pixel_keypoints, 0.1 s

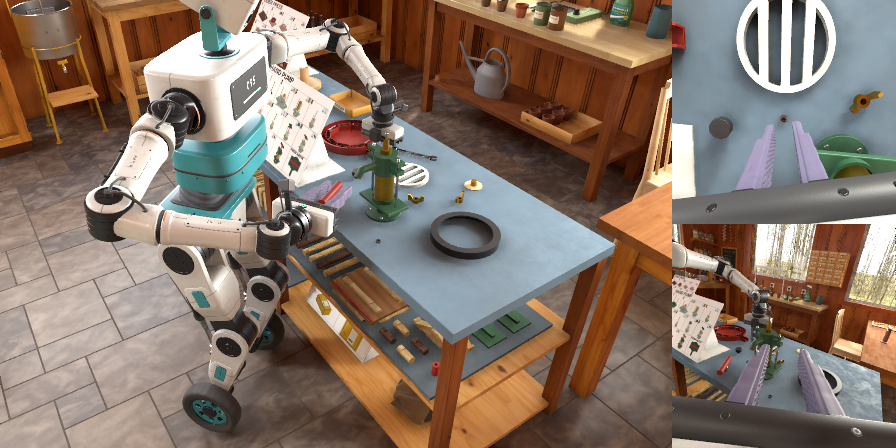R 2 -76 1290, 46 -41 79, 89 26 -38, 40. L 143 -171 1873, 1 81 59, 74 38 -55, 24. Base. Camera 1037, -1 -81 -59

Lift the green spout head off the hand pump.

R473479500488443500512452500 L546343478550398479539392479 B500500500
